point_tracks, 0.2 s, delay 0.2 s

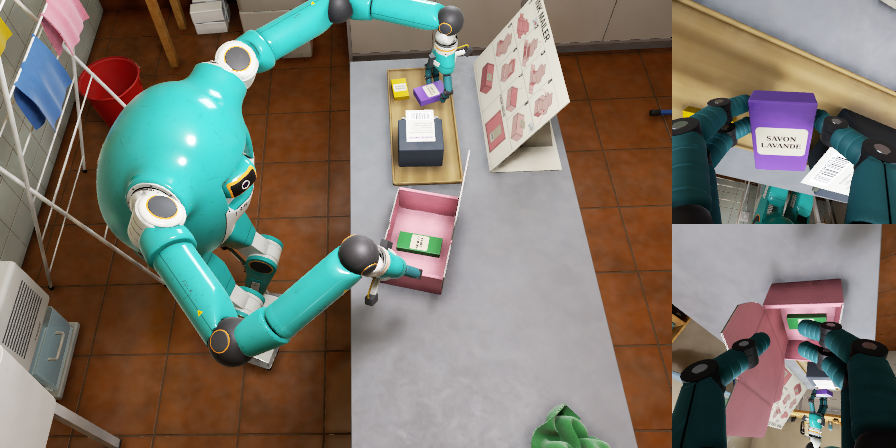R 135 98 1315, 41 18 89, -88 -18 44, 25, tips 0 -22 146, 12 21 146, -12 21 147. L 287 -377 1765, 1 56 83, 31 78 -54, 50, tips 0 33 145, 12 -35 146, -12 -34 147. Base. Camera 1386, -7 -54 -84
0: (380.1, 262.4, 1.207)
1: (409.7, 272.1, 1.305)
2: (389.8, 267.5, 1.325)
3: (0.000, -0.022, 0.146)
4: (0.012, 0.021, 0.146)
5: (-0.012, 0.021, 0.147)
10: (442.8, 55.5, 1.665)
11: (442.3, 97.4, 1.746)
12: (432.3, 80.7, 1.784)
13: (0.000, 0.033, 0.145)
14: (0.012, -0.035, 0.146)
15: (-0.012, -0.034, 0.147)
base: (0.000, 0.000, 0.000)

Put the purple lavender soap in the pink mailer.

0: (380.1, 262.5, 1.208)
1: (409.7, 272.2, 1.305)
2: (389.8, 267.6, 1.325)
4: (0.012, 0.020, 0.147)
10: (439.7, 65.4, 1.598)
11: (432.5, 106.6, 1.683)
12: (436.8, 92.2, 1.713)
13: (0.000, 0.023, 0.143)
14: (0.012, -0.030, 0.146)
15: (-0.012, -0.022, 0.145)
